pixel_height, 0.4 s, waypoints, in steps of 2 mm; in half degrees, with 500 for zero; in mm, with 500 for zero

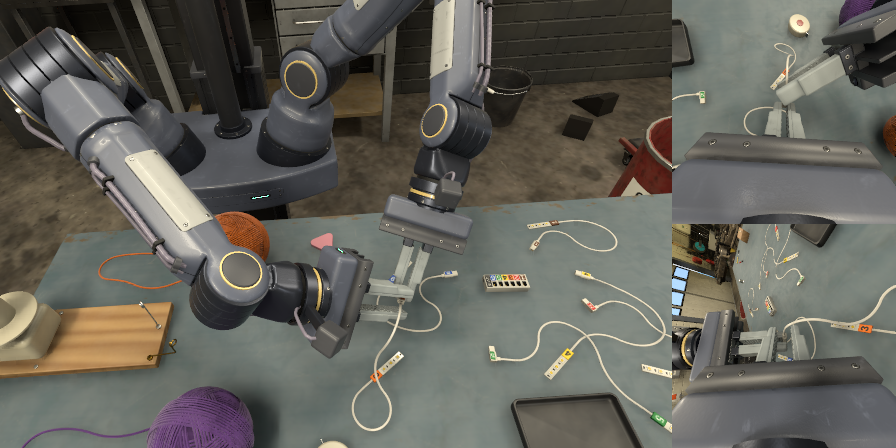R 63 453 277, 84 50 21, -30 75 -59, 19. L 72 465 304, -30 75 -59, -94 -14 30, 7. Camera 1395, -3 73 68, 100 4 0

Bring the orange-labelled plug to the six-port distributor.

R398301471500500500481 L402289465499500500535
